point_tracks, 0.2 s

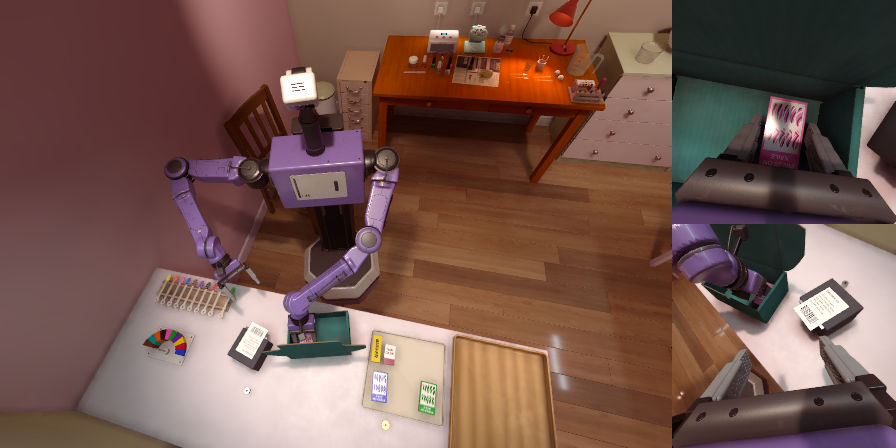R -342 247 1134, 51 79 33, -75 60 -27, 94. L -117 455 1168, 11 85 52, -99 9 6, 61. Base. Camera 2028, -10 -52 -85
0: (224.1, 264.8, 1.094)
1: (256.8, 278.7, 1.149)
2: (231.6, 298.7, 1.118)
10: (299.7, 318.9, 1.106)
11: (294.7, 340.8, 1.170)
12: (315.3, 339.3, 1.165)
base: (0.000, 0.000, 0.000)

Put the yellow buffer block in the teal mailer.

0: (224.2, 264.8, 1.094)
1: (256.8, 278.6, 1.149)
2: (231.7, 298.6, 1.118)
10: (297.3, 315.1, 1.062)
11: (292.3, 338.1, 1.126)
12: (313.7, 336.6, 1.121)
